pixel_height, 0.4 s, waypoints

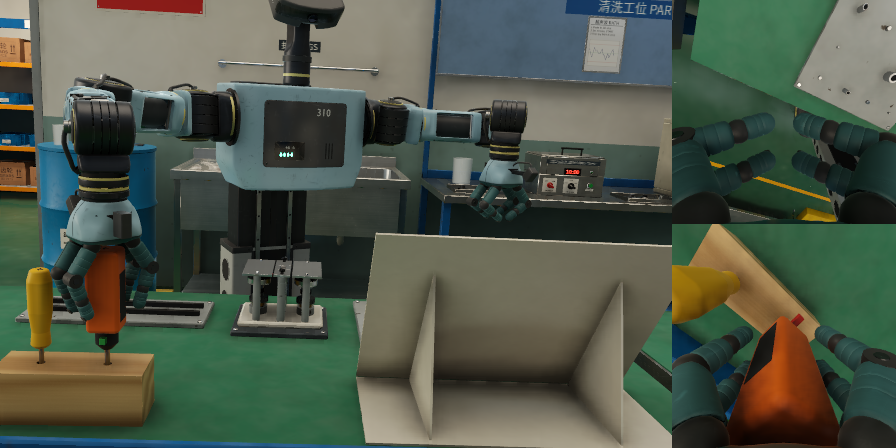R -283 268 768, 0 100 0, 67 0 74, 53, tips 18 -35 131, 19 35 131, -19 35 131, -19 -35 131. L 349 235 1274, 0 100 0, -89 0 -45, 13, tips 18 14 109, 19 -14 109, -19 -15 109, -19 14 109. Base. Camera 415, 1 19 98, 100 -5 0

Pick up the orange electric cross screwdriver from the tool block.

R105301144500500500491t500505500i500495500m500495500r500505500 L496222180500500500499t500500500i500500500m500500500r500500500 B500500500
